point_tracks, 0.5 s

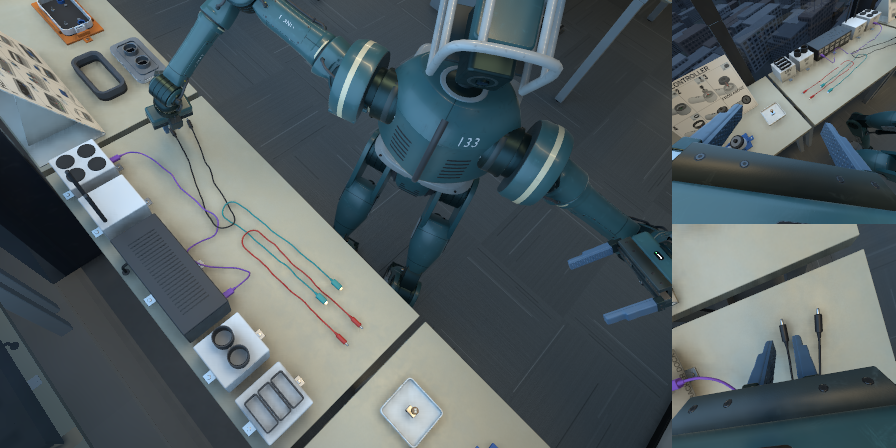R -474 -281 1208, -30 20 93, 81 -47 36, 25. L 447 112 727, -86 42 29, -8 -67 74, 110. Base. Camera 1038, 12 -46 -88
0: (167.8, 106.5, 1.096)
1: (163.5, 128.6, 1.200)
2: (178.3, 122.6, 1.216)
10: (667.4, 259.8, 0.692)
11: (573.5, 259.9, 0.775)
12: (613.5, 318.5, 0.679)
base: (0.000, 0.000, 0.000)

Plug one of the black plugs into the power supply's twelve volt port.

0: (168.1, 112.2, 1.127)
1: (164.1, 133.1, 1.232)
2: (178.6, 127.4, 1.247)
10: (667.3, 259.7, 0.692)
11: (573.4, 259.9, 0.775)
12: (613.4, 318.5, 0.678)
